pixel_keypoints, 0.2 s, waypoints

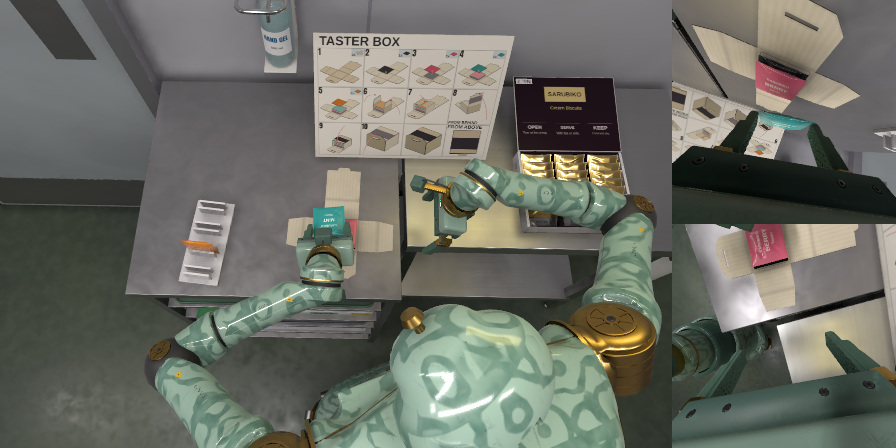R 197 -2 1042, -26 33 91, 6 -93 35, 110. L -16 12 1065, 5 -45 89, -99 6 9, 69. Base. Camera 1934, 0 -36 -93

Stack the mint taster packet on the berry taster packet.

R618467500 L498555510482512506520514511 B500500500
